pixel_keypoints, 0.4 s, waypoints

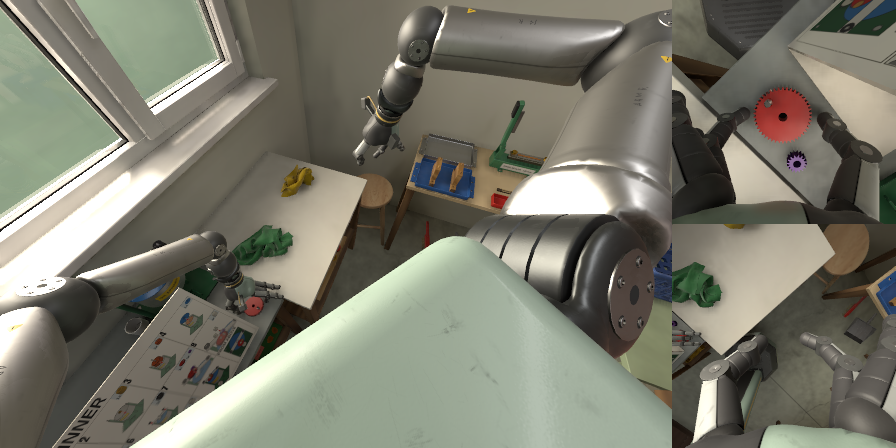R 97 -195 654, -14 35 93, 85 -45 29, 37, tips 0 -28 145, 23 102 129, 0 26 146, -23 102 129. L -294 284 786, 12 74 66, -92 34 -21, 79, tips 0 49 145, 23 -102 129, 0 -48 146, -23 -100 131. Base. Camera 832, 0 -55 -84

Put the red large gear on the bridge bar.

R546353500525403502539395498t500500500i500500500m500500500r500499500 L402590500405626503427612497t500487500i500501501m500513500r500498498 B500500500
